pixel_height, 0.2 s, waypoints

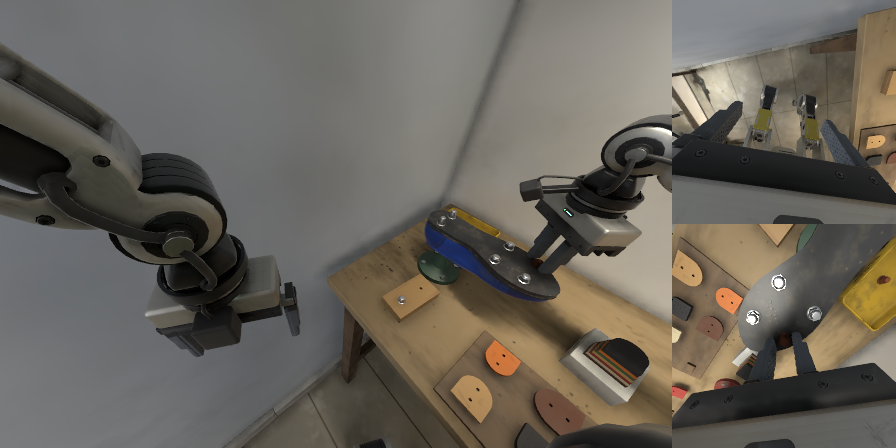R 368 325 265, 0 100 0, 4 0 100, 24. L -115 309 128, 0 100 0, 98 0 21, 110. Base. Camera 491, 0 67 74, 100 0 0

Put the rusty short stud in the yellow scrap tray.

R541258166500544500476 L246333182 B500500500
